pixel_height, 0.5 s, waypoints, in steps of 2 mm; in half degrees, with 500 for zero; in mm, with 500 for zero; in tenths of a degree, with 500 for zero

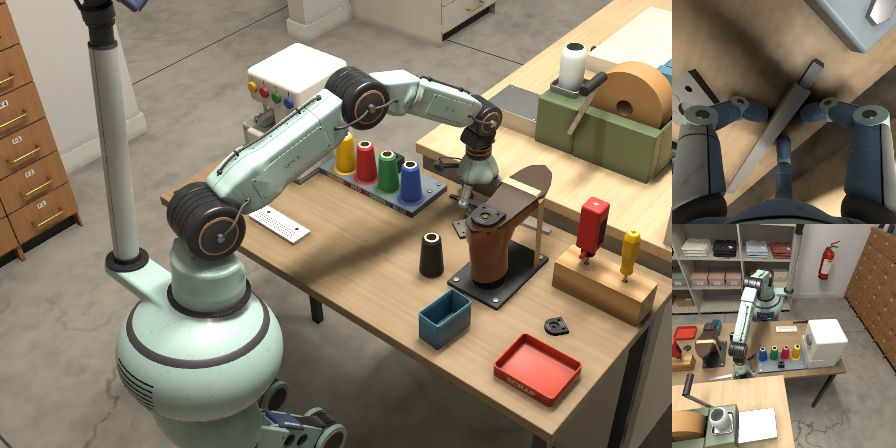R 248 1225 1539, 0 100 0, 60 0 80, 40, tips 0 -28 133, 25 14 132, -24 13 132. Base. Camera 2025, -5 63 77, 100 7 0

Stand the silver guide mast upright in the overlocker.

R475205398500500500491t500505501i496498501m504498501 B500500500
